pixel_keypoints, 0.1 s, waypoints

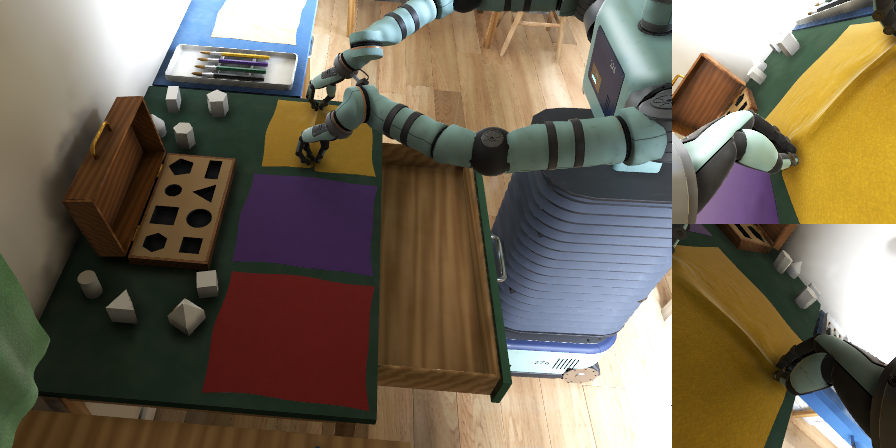R -35 -300 1444, -5 65 76, -100 -9 2, 0, tips 15 42 101, 18 52 104, 4 50 104. L -51 -152 1315, -5 65 76, 100 10 -1, 3, tips 13 -32 105, 17 -44 105, 3 -52 106. Base. Camera 1728, 5 -65 -76

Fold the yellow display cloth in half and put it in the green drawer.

R487265501489325501481324501t504530478i498475488m500488495 L479342501481403501474402501t500494500i501504500m500501500 B500499500
